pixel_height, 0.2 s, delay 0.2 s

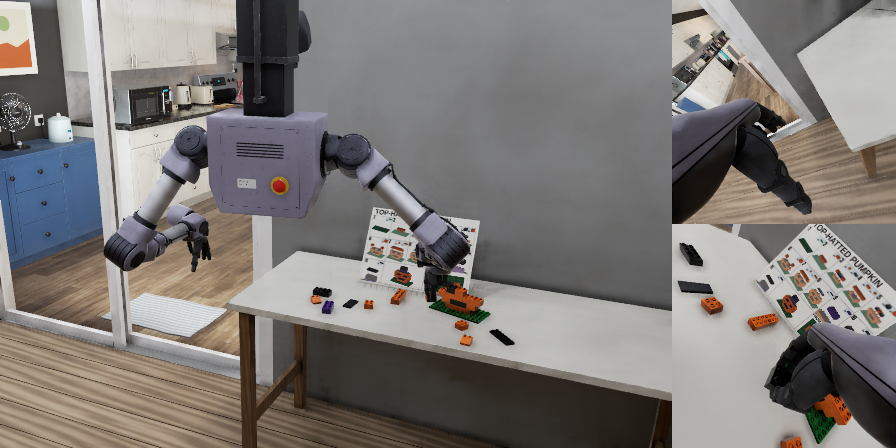R 336 833 1895, -1 100 0, -6 0 100, 25, tips 15 26 124, 22 66 126, 5 66 125, -12 42 56, -28 40 51. L -456 782 2014, 0 100 0, -18 0 -98, 96, tips 15 12 123, 26 -105 124, 5 -106 125, -16 -106 122, -40 -102 103. Base. Camera 929, 1 30 95, 100 -2 0

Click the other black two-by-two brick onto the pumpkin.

R458285114501559499485t504532488i498481494m500485494r500501500l500501499 L199261147500500500500t500500500 B500500500
